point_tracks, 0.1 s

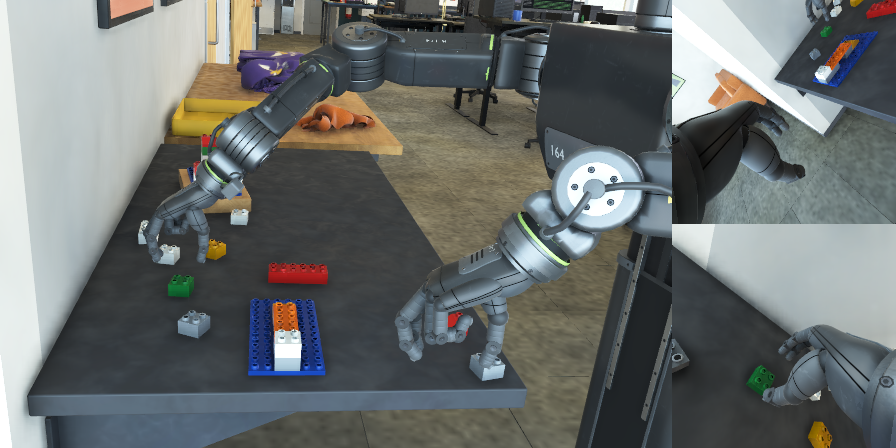R -235 45 988, -7 93 35, -100 -7 0, 51, tips 12 7 105, 20 71 105, 5 71 105, -8 34 55, -18 33 50. L 108 119 619, -7 93 35, 98 13 -16, 52, tips 13 -7 104, 20 -72 105, 5 -72 105, -8 -33 56, -18 -33 50. Base. Camera 465, 7 -94 -35
0: (177.2, 176.3, 0.946)
1: (202.1, 254.7, 0.988)
2: (154.5, 251.2, 0.988)
3: (0.012, 0.007, 0.105)
4: (0.020, 0.071, 0.105)
5: (0.005, 0.071, 0.105)
6: (-0.008, 0.034, 0.055)
7: (-0.018, 0.033, 0.050)
10: (468.3, 231.0, 0.577)
11: (489.3, 356.2, 0.613)
12: (412.2, 343.6, 0.624)
13: (0.013, -0.007, 0.104)
14: (0.020, -0.072, 0.105)
15: (0.005, -0.072, 0.105)
16: (-0.008, -0.033, 0.056)
17: (-0.018, -0.033, 0.050)
base: (0.000, 0.000, 0.000)

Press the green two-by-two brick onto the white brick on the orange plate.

0: (177.3, 176.3, 0.946)
1: (202.2, 254.7, 0.988)
2: (154.5, 251.2, 0.988)
5: (0.005, 0.072, 0.105)
10: (468.3, 230.9, 0.577)
11: (489.4, 356.0, 0.613)
12: (412.0, 343.4, 0.625)
17: (-0.017, -0.033, 0.050)
